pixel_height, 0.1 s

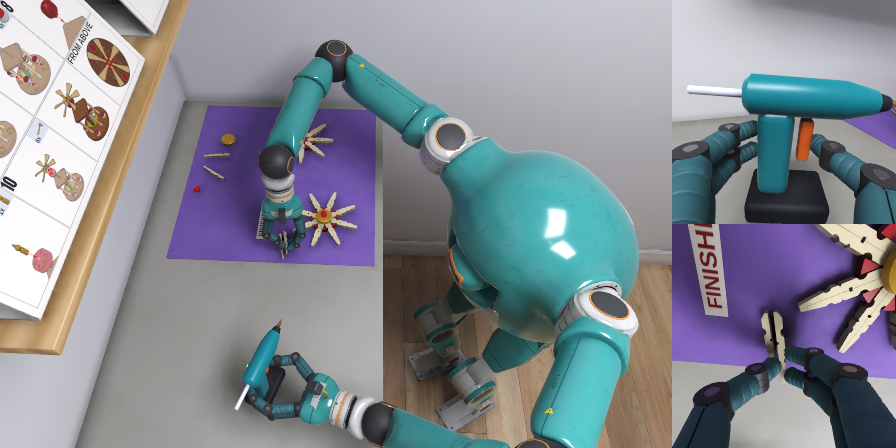R -126 1034 660, 2 97 -23, 99 1 12, 2, tips 0 -11 145, 12 9 146, -12 7 146. L -145 952 313, -92 8 38, 38 1 92, 46, tips 0 32 145, 12 -31 147, -12 -31 147. Base. Camera 1067, -1 82 57, 100 1 0

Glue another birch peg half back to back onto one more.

R283243030500499500498t500505498i500496499m500497499 L262376116500500500485t500494499i500504500m500504500 B500500500
